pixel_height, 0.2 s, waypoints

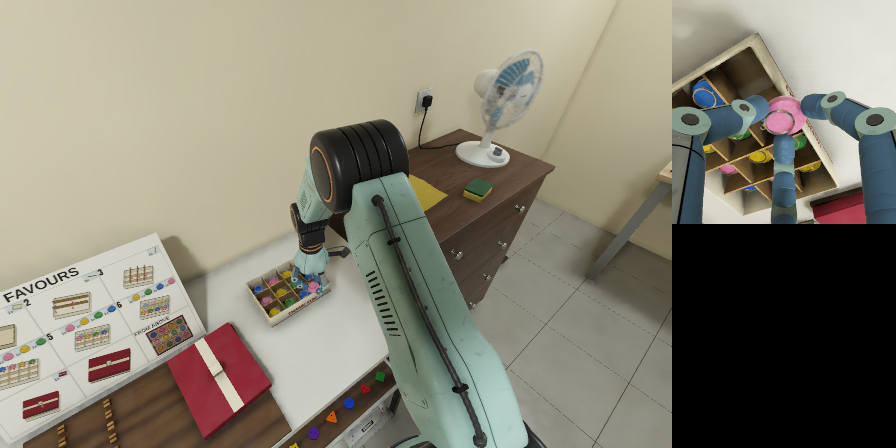R -64 708 557, 0 100 -2, -35 -2 -94, 29, tips 0 -22 146, 20 12 147, -20 11 147. Base. Camera 779, 0 65 76, 100 0 0

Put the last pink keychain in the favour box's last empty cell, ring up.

R316275069502501499485t500504498i494496498m506496498 B500500500
